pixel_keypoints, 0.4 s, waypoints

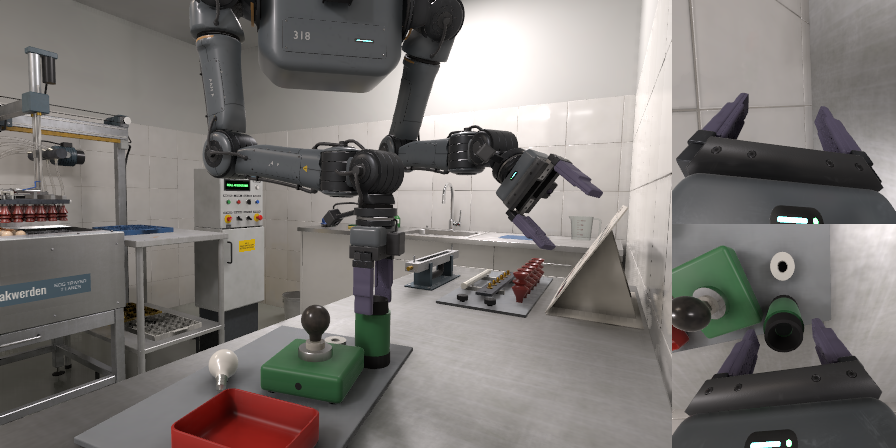R 62 125 664, -1 100 7, 45 -6 89, 75. L 351 -10 618, 25 64 -73, -36 76 54, 94. Base. Camera 282, 1 -100 -7

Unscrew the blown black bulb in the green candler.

R508459429478579467535572397 L682425500 B500500500
